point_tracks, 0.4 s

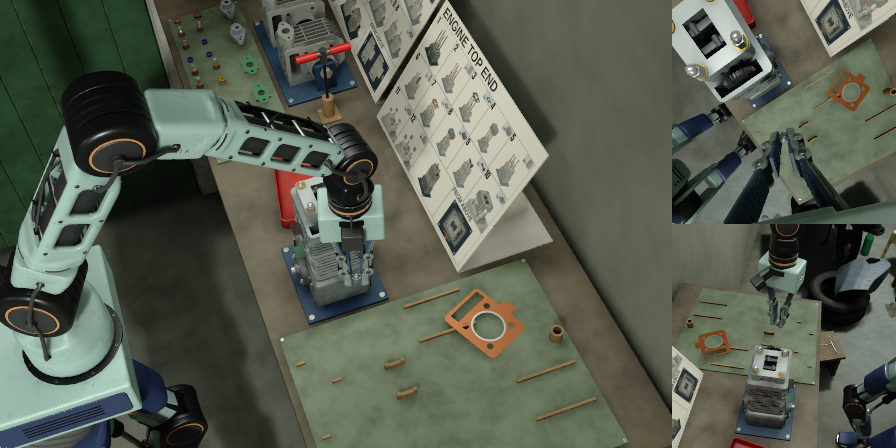R 32 77 1510, 6 60 80, 100 -6 -3, 12. Base. Camera 1469, -7 -60 -80
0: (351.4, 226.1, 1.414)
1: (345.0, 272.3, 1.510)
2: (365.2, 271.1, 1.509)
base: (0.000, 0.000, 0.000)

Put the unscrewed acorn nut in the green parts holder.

0: (354.5, 264.8, 1.496)
1: (352.7, 304.6, 1.594)
2: (364.4, 306.6, 1.590)
